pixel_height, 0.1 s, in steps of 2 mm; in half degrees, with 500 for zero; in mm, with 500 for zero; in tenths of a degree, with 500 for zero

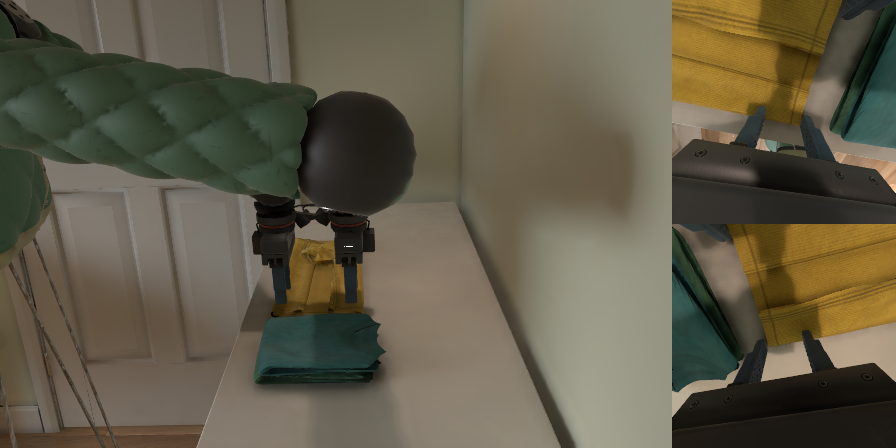R 2 511 1065, 0 100 0, 4 0 100, 50. L -124 509 1072, 0 100 0, -4 0 -100, 50. Base. Camera 1314, -2 34 94, 100 5 0

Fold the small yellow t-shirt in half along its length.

R350291399 L283292399500500500500 B500500500
